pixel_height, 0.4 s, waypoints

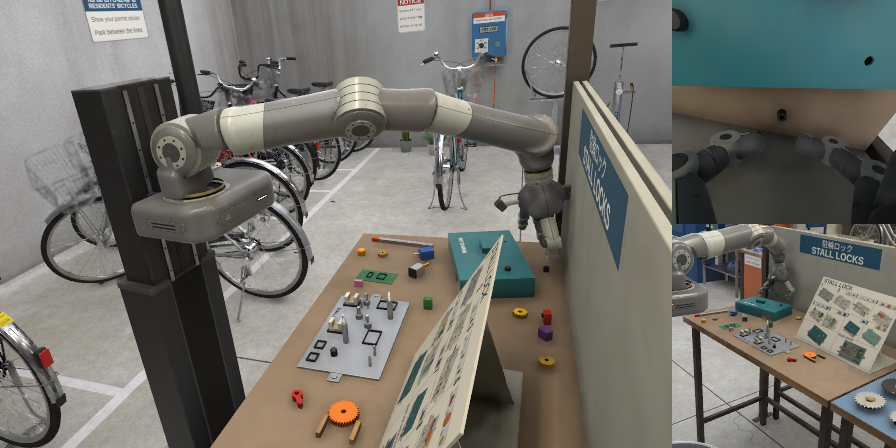R 449 541 1043, 16 99 0, 14 -2 99, 32, tips 0 -32 157, 30 125 157, 0 23 160, -30 124 157. Base. Camera 599, -4 38 93, 99 10 0

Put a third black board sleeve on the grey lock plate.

R546259030500500499490t500508499i500499502m500494497r500499501 B500500500
